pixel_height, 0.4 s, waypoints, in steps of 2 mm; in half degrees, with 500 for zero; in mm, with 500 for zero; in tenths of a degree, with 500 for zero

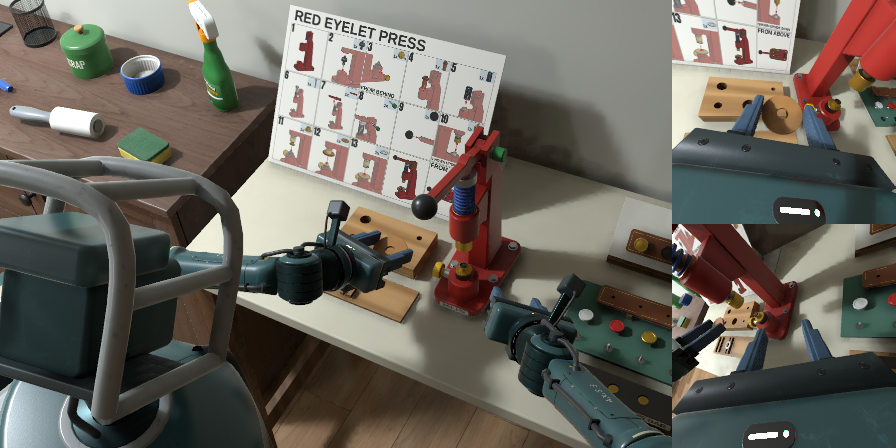R 161 966 751, -3 50 87, 93 34 -16, 48. L -16 976 883, 60 47 65, 74 -1 -68, 55. Base. Camera 1877, -7 72 69, 99 10 0

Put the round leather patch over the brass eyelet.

R515301456500500500500 L449252453510510490496 B500500500
